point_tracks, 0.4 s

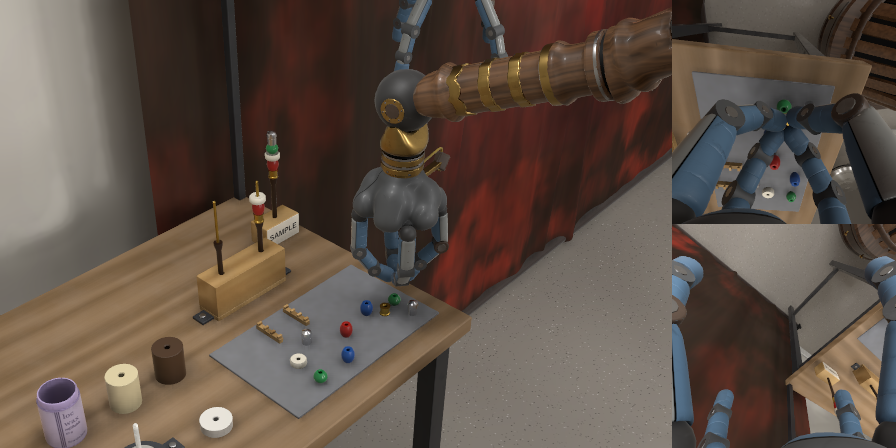R 184 -287 1489, 0 84 55, -73 37 -57, 195, tips 0 -110 179, 109 0 179, 0 109 179, -109 0 179. L 89 73 1339, -1 84 55, 99 -7 12, 9, tips 0 17 174, 11 1 173, 0 -11 173, -11 1 172. Camera 852, 0 -84 -55
0: (451.5, -22.0, 1.423)
1: (487.3, 33.2, 1.550)
2: (401.4, 67.2, 1.427)
3: (0.000, -0.110, 0.179)
4: (0.109, 0.000, 0.179)
5: (0.000, 0.109, 0.179)
6: (-0.109, 0.000, 0.179)
10: (398.9, 203.9, 1.273)
11: (404.4, 271.5, 1.341)
12: (385.4, 272.9, 1.337)
13: (0.000, 0.017, 0.174)
14: (0.011, 0.001, 0.173)
15: (0.000, -0.011, 0.173)
16: (-0.011, 0.001, 0.172)

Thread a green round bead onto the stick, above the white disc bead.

0: (451.6, -22.0, 1.423)
1: (487.5, 33.0, 1.550)
2: (401.6, 67.3, 1.427)
10: (399.0, 206.4, 1.275)
11: (410.8, 273.3, 1.344)
12: (379.2, 275.7, 1.338)
13: (0.000, 0.023, 0.179)
14: (0.024, 0.000, 0.179)
15: (0.000, -0.024, 0.179)
16: (-0.023, 0.000, 0.179)
